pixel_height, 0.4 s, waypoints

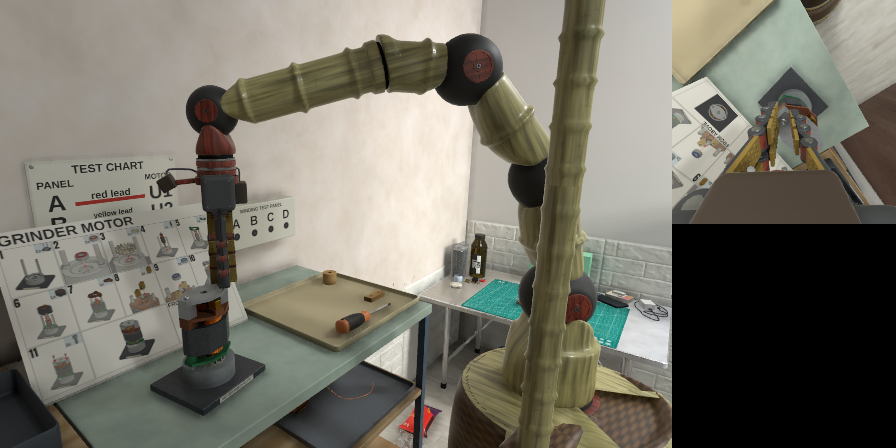R -198 250 694, 0 100 1, 28 0 -96, 16. Camera 440, 0 22 97, 100 0 0

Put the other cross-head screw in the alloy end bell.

R221272191500458500501
